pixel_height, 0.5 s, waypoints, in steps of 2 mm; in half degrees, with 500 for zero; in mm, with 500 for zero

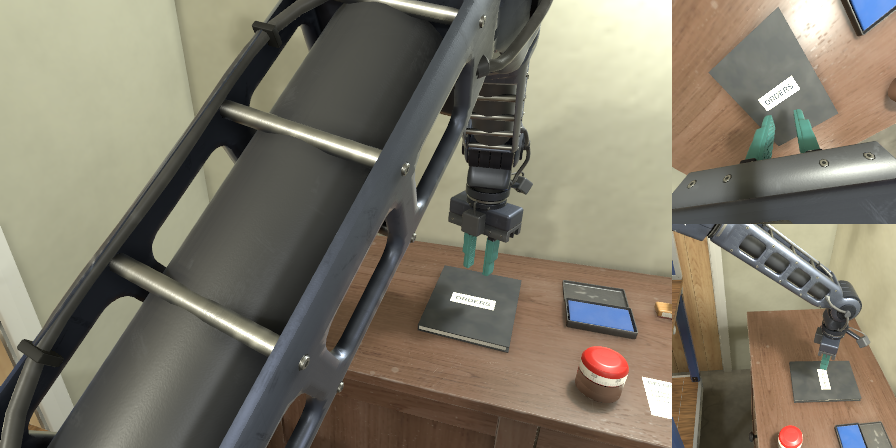R 238 462 718, 0 100 0, 69 0 -73, 28. Camera 1366, -2 46 89, 100 3 0

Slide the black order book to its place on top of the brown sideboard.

R473280431500484500500
